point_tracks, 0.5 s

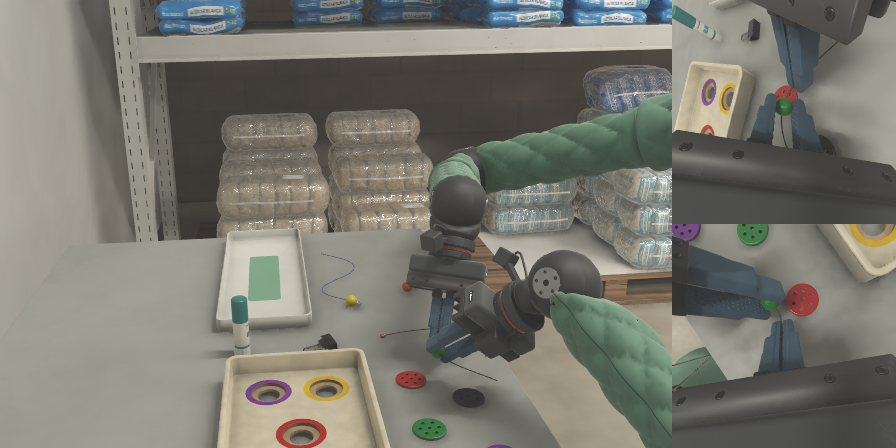R 148 171 1033, -18 97 -18, -95 -12 28, 1. L 149 176 994, -63 48 61, 75 56 34, 19. Camera 1370, -2 -95 -33
0: (448.5, 259.5, 1.055)
1: (443.4, 340.7, 1.030)
2: (429.1, 338.3, 1.036)
10: (507.3, 313.5, 0.922)
11: (450.3, 354.5, 1.001)
12: (431.1, 340.8, 0.988)

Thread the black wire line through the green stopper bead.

0: (448.5, 259.4, 1.055)
1: (444.6, 340.8, 1.030)
2: (428.0, 338.0, 1.037)
10: (507.0, 313.7, 0.922)
11: (445.5, 351.4, 0.998)
12: (435.6, 344.3, 0.991)
